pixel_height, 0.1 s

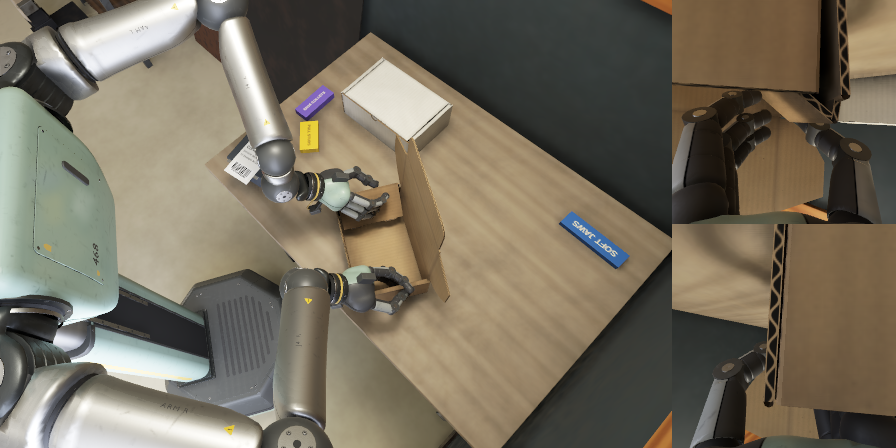R 41 896 231, 82 56 10, -20 13 97, 4, tips 0 -6 143, 23 18 147, 0 16 147, -23 -8 141. L -8 876 457, 80 57 17, -20 -1 98, 26, tips 0 23 145, 23 -31 147, 0 -21 147, -23 -21 147. Base. Camera 967, -10 91 40, 99 11 0

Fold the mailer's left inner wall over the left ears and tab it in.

R401292063498500501496t500516492i500487496m500488496r500503501 L374190089501500500492t500495500i500502499m500505500r500505500 B500500500
